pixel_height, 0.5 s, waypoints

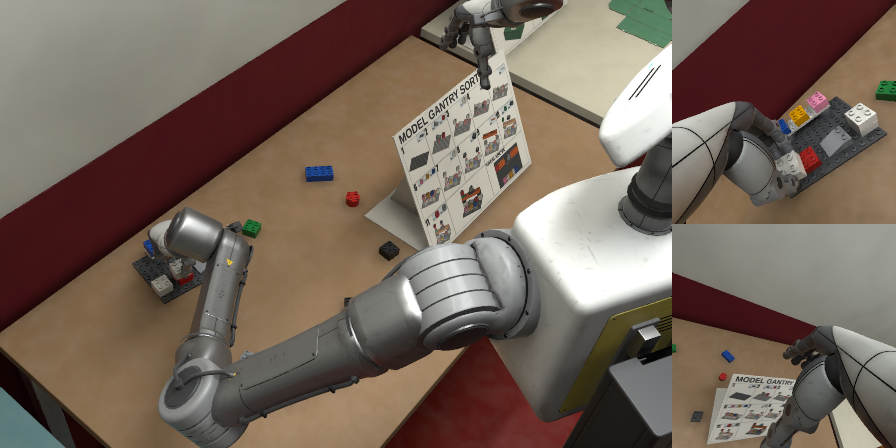R 277 805 1130, 0 100 0, -37 0 93, 104, tips 9 -10 133, 25 112 135, 7 113 135, -11 113 131. L -226 1217 989, 1 100 1, 60 0 -80, 25, tips 15 -29 134, 27 -69 135, 7 -71 135, -11 -46 60. Base. Camera 1306, 5 74 67, 100 -7 0

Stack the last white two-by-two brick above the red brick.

R464061500500500500500 L159270065500493500485t504460482i495523492m499520491r500500500 B500500500
